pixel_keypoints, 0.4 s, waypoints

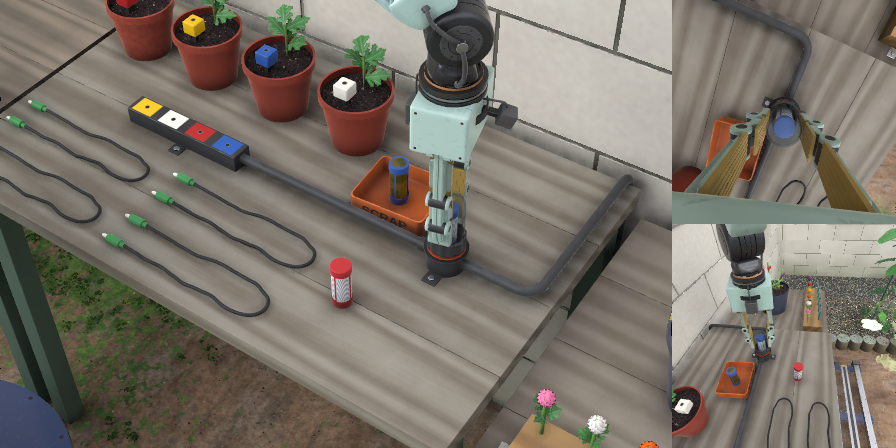R 161 -11 1626, 4 70 71, -37 67 -64, 50. Camera 1254, -4 -70 -71

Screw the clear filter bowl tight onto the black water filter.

R612395500621469496597504504
